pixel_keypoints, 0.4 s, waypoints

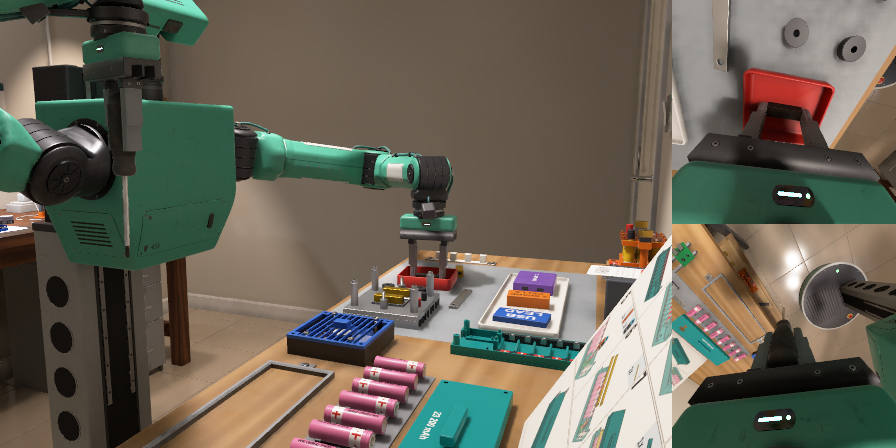R -259 -102 703, 0 99 15, -71 -11 69, 29. L 193 102 1205, 1 99 15, -94 -4 34, 49. Base. Camera 309, -1 -99 -15

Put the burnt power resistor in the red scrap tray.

R284224499293375514286375486 L591488500572569502608574499 B500499500
